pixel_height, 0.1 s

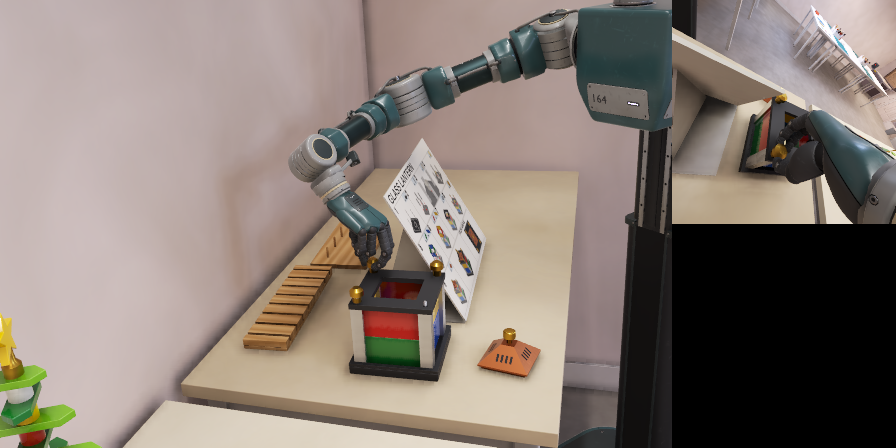R 18 554 1215, 0 100 -1, 81 -1 -59, 15, tips 16 32 124, 24 65 125, 5 61 124, -10 41 60, -21 40 55. Base. Camera 714, -3 36 93, 100 9 0

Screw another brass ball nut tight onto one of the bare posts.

R371260161501501500485t499532486i498485495m501489495r500501498l500501499 B500500500
